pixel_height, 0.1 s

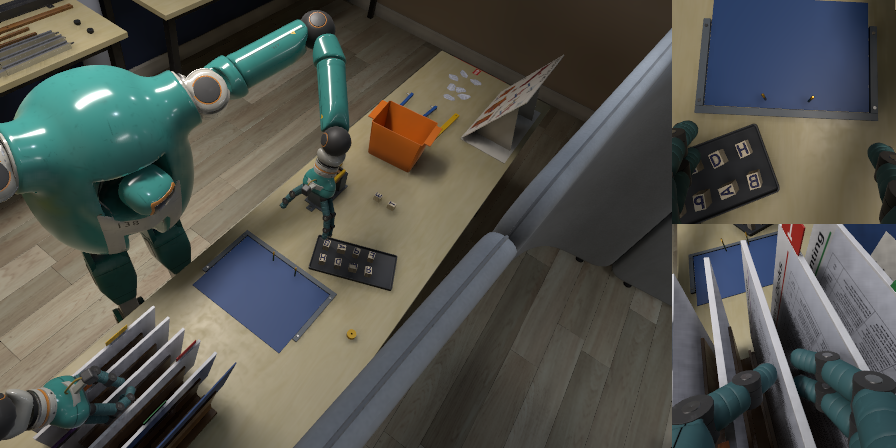R -265 929 288, 51 73 45, 63 4 -78, 10, tips 0 -14 146, 12 13 147, -12 13 147. L 67 978 773, -21 93 -30, -81 1 59, 126, tips 0 75 145, 12 -74 147, -12 -74 147. Base. Camera 1152, 12 78 61, 99 -15 0

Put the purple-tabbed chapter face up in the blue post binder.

R120388224500500500494t500500499i500495500m500495500 L305217175 B500500500
